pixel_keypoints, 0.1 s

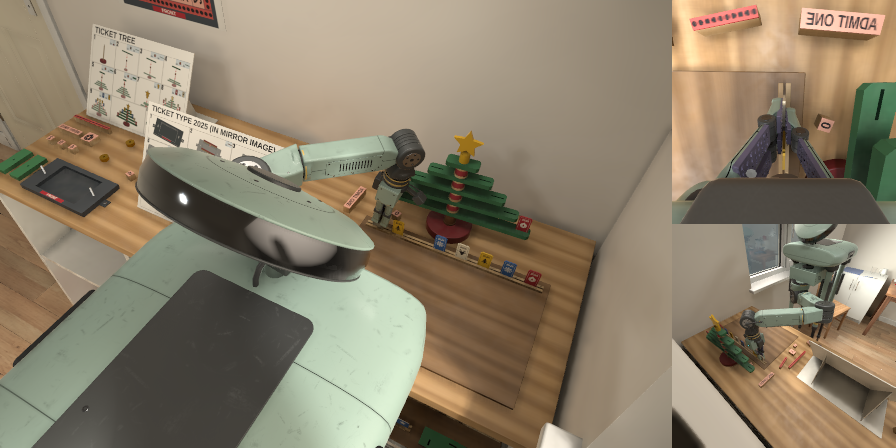R 120 -16 1298, -15 62 77, 47 -64 61, 2. Base. Camera 986, 0 -69 -73

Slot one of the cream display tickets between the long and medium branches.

R555441497544490499546485496 B500500500
